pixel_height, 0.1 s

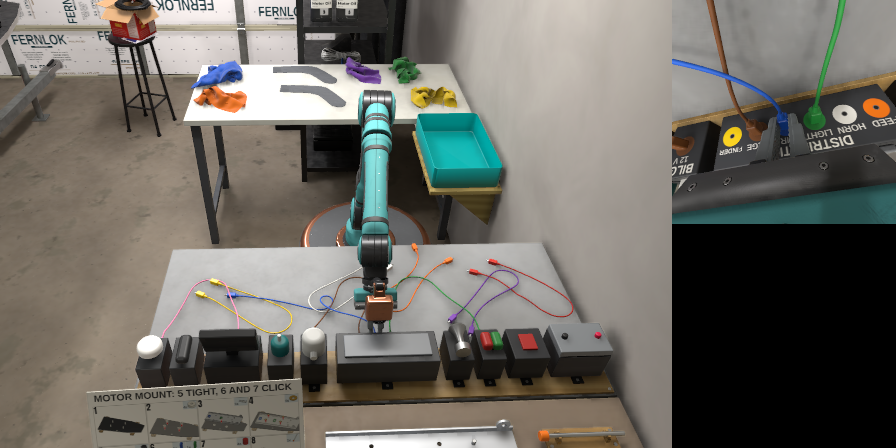R 122 1150 905, 2 82 -57, 100 0 4, 13. Camera 1209, 1 65 76, 100 -1 0

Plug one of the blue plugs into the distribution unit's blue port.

R375333059500500500519
